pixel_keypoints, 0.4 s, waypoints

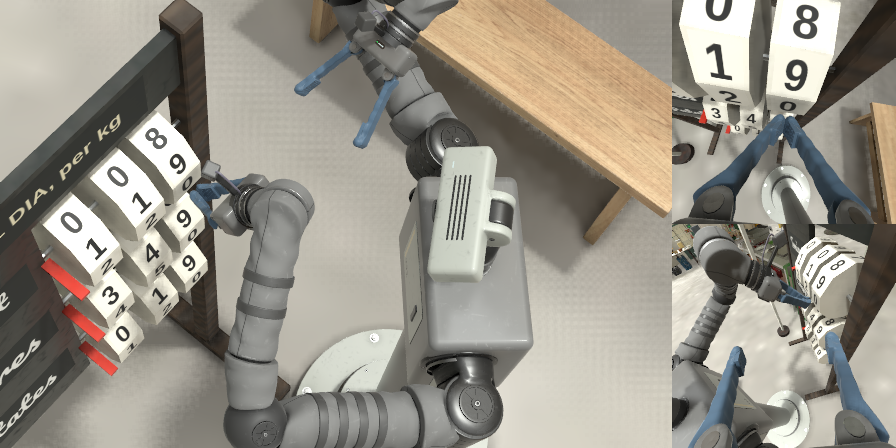R -7 -179 1838, -62 76 20, -69 -65 32, 124. L -225 -46 1880, -58 -11 81, 62 -70 35, 0. Camera 3048, 8 -39 -92

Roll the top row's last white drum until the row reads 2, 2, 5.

R540250500 L389449498358433498350445498
